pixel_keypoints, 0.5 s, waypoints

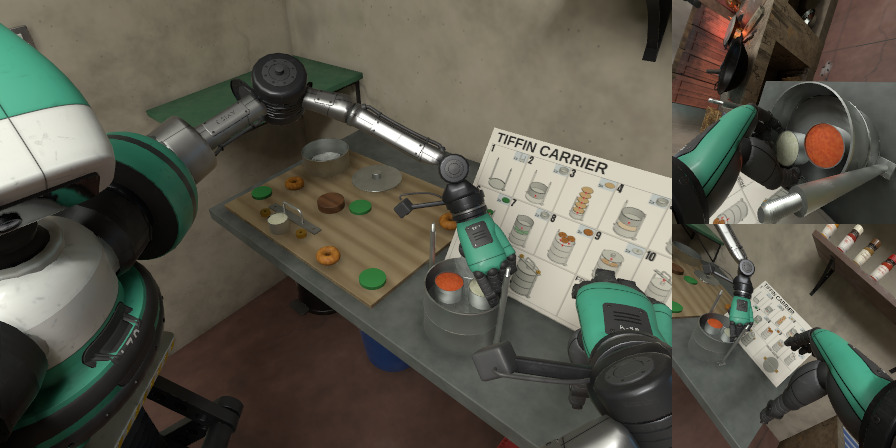R 265 128 498, 23 50 83, 30 -85 43, 96, tips 15 -12 123, 21 106 124, 4 106 125, -13 107 122, -28 104 102. L 266 114 823, 35 70 62, -13 -62 77, 38, tips 15 -11 124, 15 -83 125, 6 -44 73, -10 -40 64, -21 -40 58. Base. Camera 706, -10 -79 -60

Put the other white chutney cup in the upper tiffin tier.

R771615501t500500500i500500500r500500500 L635512484641567484653598488t500495500i500504500m500500500r500500501l500500501 B500500500
